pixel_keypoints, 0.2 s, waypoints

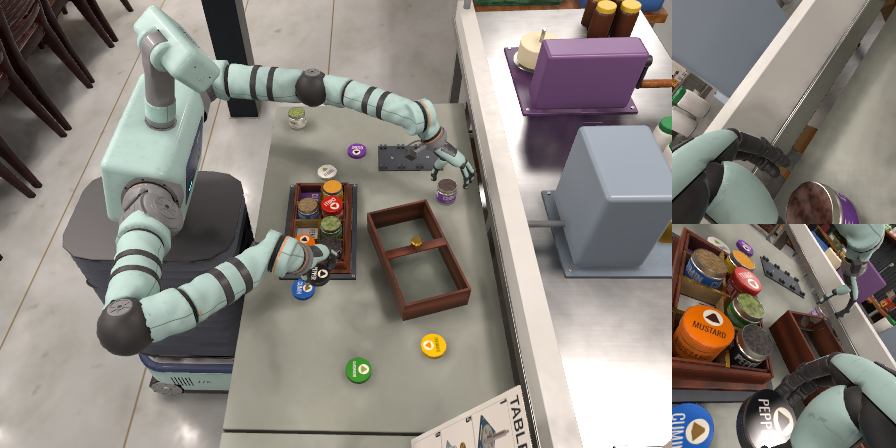R -39 108 1191, 5 64 76, 73 -55 41, 46, tips 13 10 105, 20 69 105, 5 68 105. L 291 -111 1378, 5 64 77, -95 -19 23, 68, tips 13 1 104, 20 -79 106, 5 -80 105. Base. Camera 1873, -5 -64 -77

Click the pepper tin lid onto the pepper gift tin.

R483487518478549520495530515t503537489i498480496m500481494 L618381500597430500628438501t500501500i500500500m500499500 B500500500
